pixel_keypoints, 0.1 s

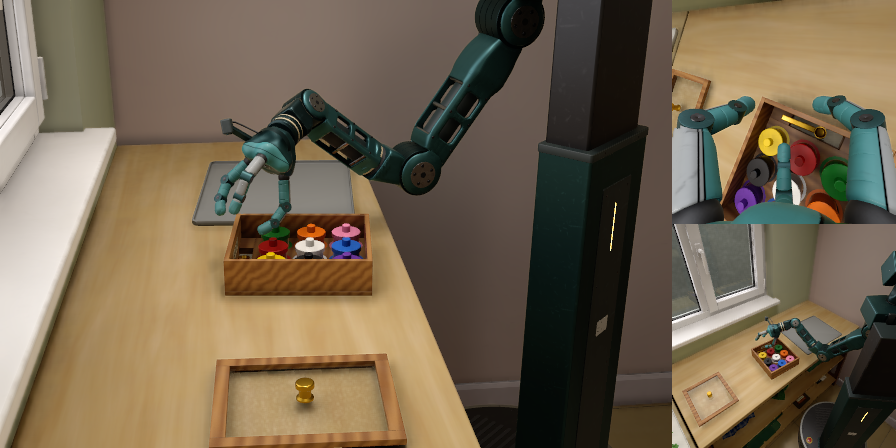R -162 -18 1629, -43 88 -18, 8 24 97, 77, tips 0 -47 152, 40 23 153, -40 23 153. Base. Camera 710, 0 -93 -37

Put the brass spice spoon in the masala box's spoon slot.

R429389499399475498405491502i500501500m500501500 B500500500
